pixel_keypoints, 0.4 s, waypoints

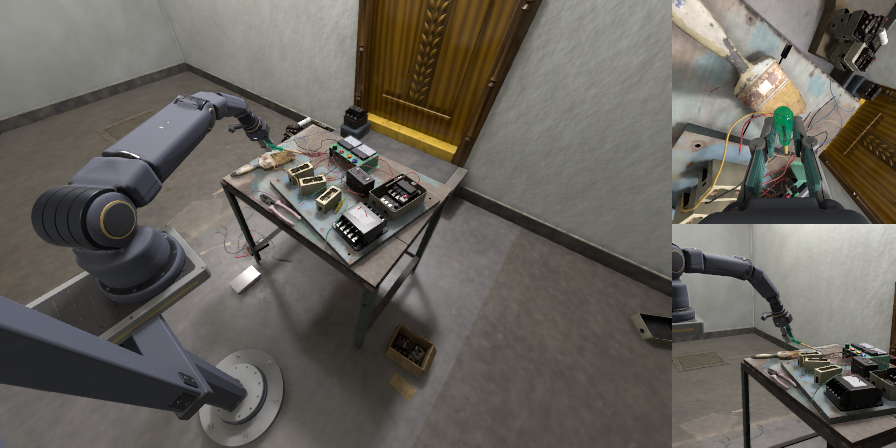R -275 -322 1064, 19 24 95, 6 -97 24, 21. Camera 721, 0 -64 -77

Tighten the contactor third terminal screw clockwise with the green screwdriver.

R423313419431355426432349424
